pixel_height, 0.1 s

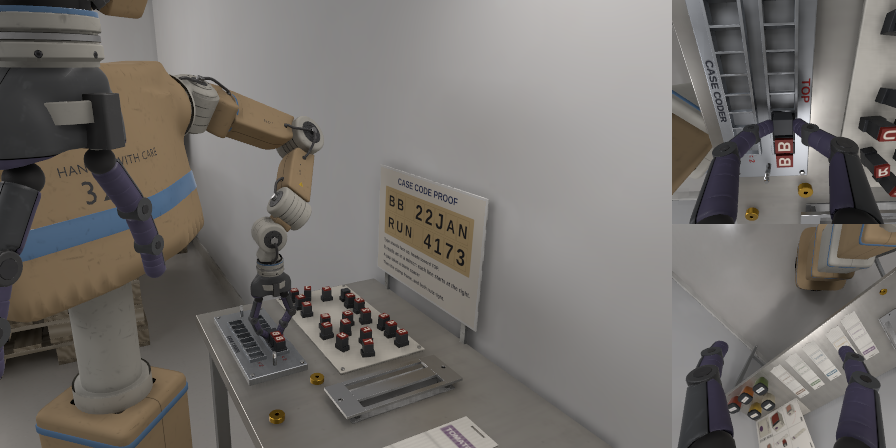R -165 150 303, 0 100 0, 28 0 96, 126, tips 0 -74 146, 0 74 147. L -144 588 1037, 0 100 1, 89 -1 45, 18, tips 0 17 146, 0 -18 147. Base. Camera 630, 0 30 95, 100 0 0

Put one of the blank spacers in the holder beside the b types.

R085299481500500500500i500500500 L272330042500500500506t500504500i500496500 B500500500
